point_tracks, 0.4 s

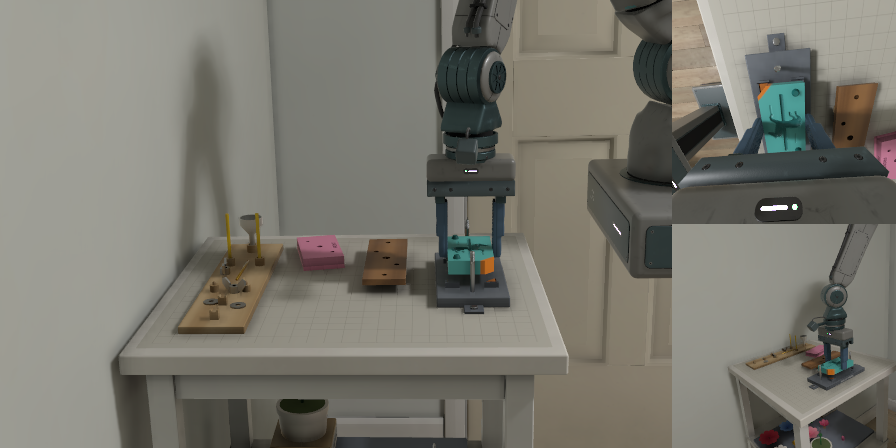R 175 30 1269, 3 97 26, -100 0 10, 58. Base. Camera 1242, -4 -96 -26
0: (469.4, 156.0, 1.238)
1: (498.8, 245.9, 1.265)
2: (439.0, 246.0, 1.273)
base: (0.000, 0.000, 0.000)

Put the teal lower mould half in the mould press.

0: (470.3, 163.2, 1.242)
1: (497.7, 252.6, 1.270)
2: (441.8, 252.9, 1.276)
